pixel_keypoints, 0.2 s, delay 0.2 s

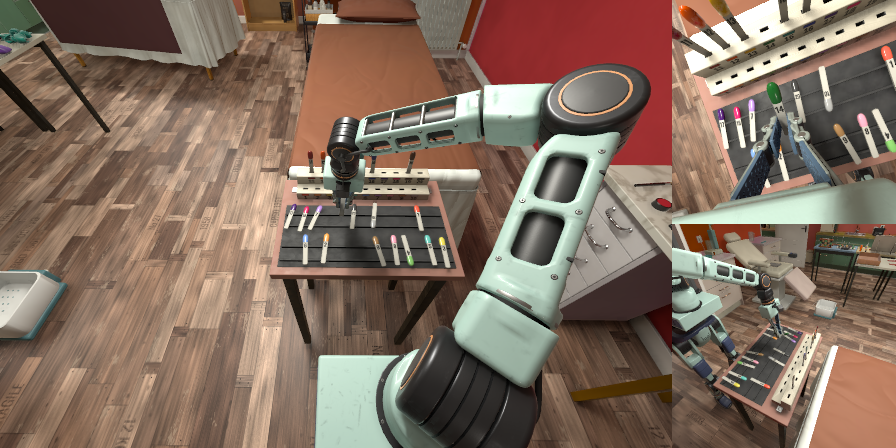R 20 -64 802, 0 35 94, 99 10 -4, 13. Base. Camera 714, 0 -61 -80

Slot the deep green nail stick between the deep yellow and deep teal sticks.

R509425519504439525512440526 B500500500
